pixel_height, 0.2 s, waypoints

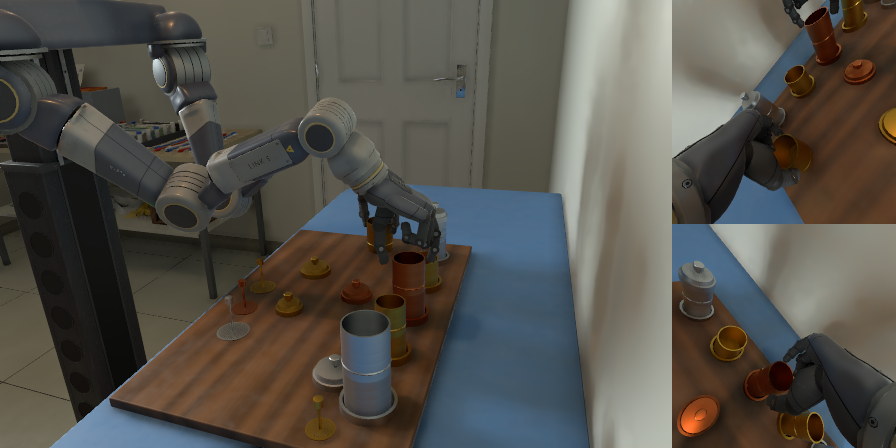R 96 333 714, 0 100 0, 100 0 -1, 38, tips 15 11 125, 15 83 125, 7 43 69, -10 41 61, -22 40 55. L 73 385 981, 0 100 1, -76 -1 65, 33, tips 15 -13 125, 15 -80 126, 7 -44 72, -10 -40 64, -21 -39 58. Base. Camera 458, -2 36 93, 100 5 0

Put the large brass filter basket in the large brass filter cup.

R396235158500502500502t500499500i500502500m500500503r500498503l501499504 L380220083500500500485t500495499i500505499m500500497r500500497l500501499
